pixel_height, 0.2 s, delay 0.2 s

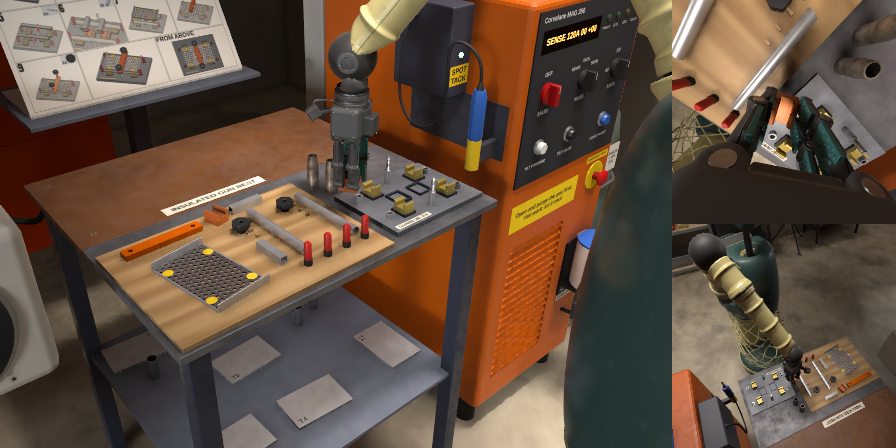R 24 555 1108, -1 100 0, 39 1 92, 30. Camera 646, 0 52 86, 100 1 0

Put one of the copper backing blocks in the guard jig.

R391162092500530499471
